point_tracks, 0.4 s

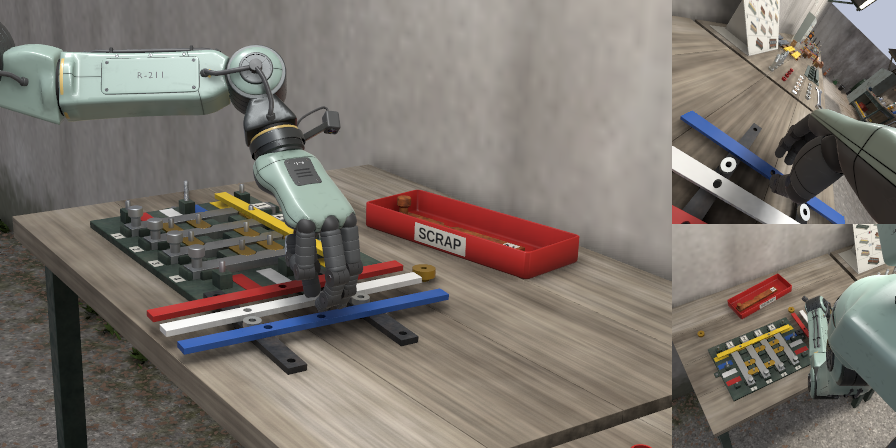R -17 77 1290, 0 96 28, 50 25 -83, 26, tips 20 33 149, 31 79 150, 8 78 150, -13 49 79. Base. Camera 501, 1 -95 -30
0: (320.7, 189.5, 1.256)
1: (311.3, 282.7, 1.309)
2: (330.6, 294.3, 1.270)
3: (0.020, 0.033, 0.149)
4: (0.031, 0.079, 0.150)
5: (0.008, 0.078, 0.150)
6: (-0.013, 0.049, 0.079)
base: (0.000, 0.000, 0.000)

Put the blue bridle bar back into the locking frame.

0: (320.9, 192.5, 1.255)
1: (311.6, 285.7, 1.308)
2: (330.6, 297.3, 1.270)
